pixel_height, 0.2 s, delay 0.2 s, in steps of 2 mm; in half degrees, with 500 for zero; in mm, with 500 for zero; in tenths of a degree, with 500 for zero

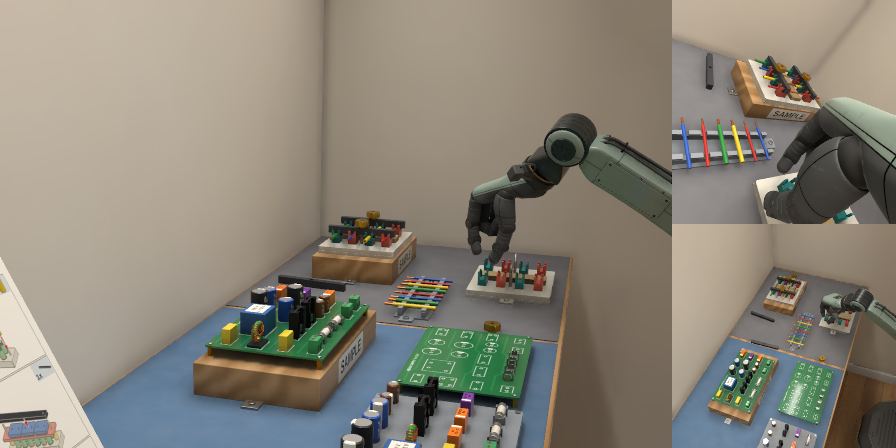R 276 374 1556, -11 99 7, -53 -12 84, 12, tips 20 34 149, 21 78 150, 8 52 90, -13 48 80. Base. Camera 1320, 0 21 98, 100 -2 0

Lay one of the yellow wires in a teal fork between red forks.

R471254473504533501493t500505500i500494500m500501500r500500500 B500500500
